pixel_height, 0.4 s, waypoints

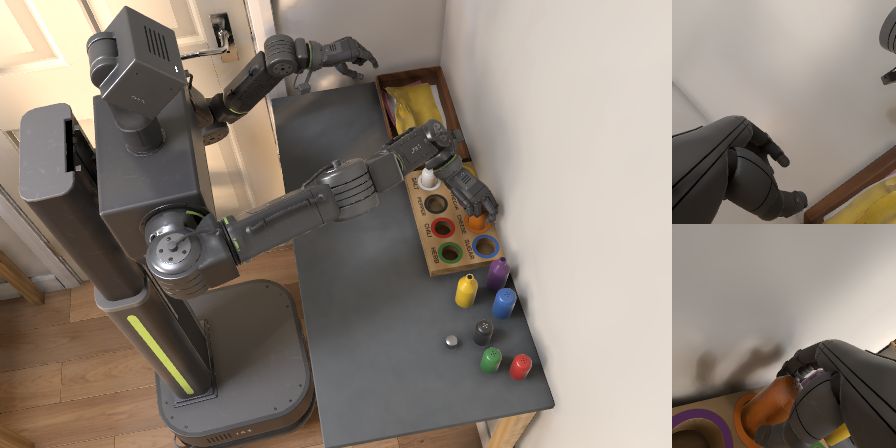R 233 1246 783, 22 95 -21, 68 -30 -67, 47, tips 13 9 105, 20 69 105, 6 69 105, -8 34 55, -18 33 48. L 0 1115 1086, 60 79 12, -77 62 -15, 17, tips 12 -19 105, 13 -61 106, 5 -36 62, -8 -34 55, -18 -33 50. Base. Camera 1311, -5 85 52, 100 6 0

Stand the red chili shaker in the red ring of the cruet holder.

R478208075500500500499t500500500i501500500m500499500r500500501l501499503 L366069196500500500501t500500500i500499501m500500499r500500499l500500499 B500500500
